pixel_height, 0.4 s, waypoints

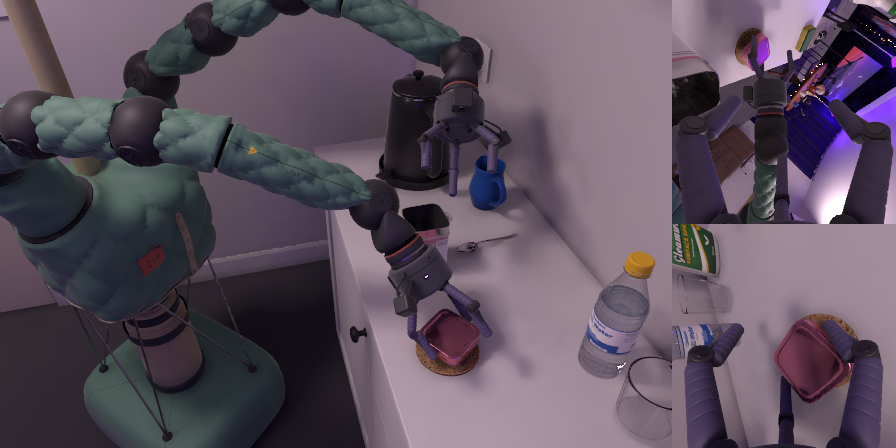R 155 637 512, 52 71 -47, -85 38 -36, 95. L 163 471 692, -16 47 -87, 83 -42 -37, 102. Camera 687, -4 62 78, 100 6 0

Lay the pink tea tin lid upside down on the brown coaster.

R463338045493497501490 L455179216500500500500
